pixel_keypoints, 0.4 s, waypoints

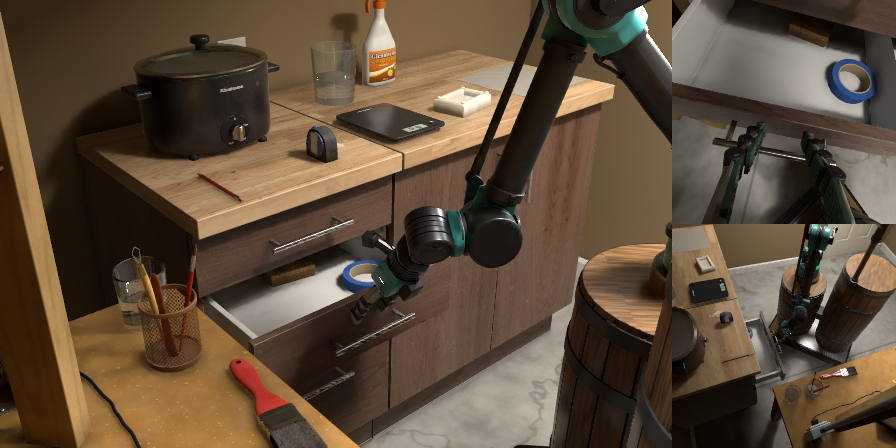R 67 162 1381, -33 56 76, 78 -29 55, 53. Camera 1441, -2 -89 -45

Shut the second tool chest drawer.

R525557552487603553513585550
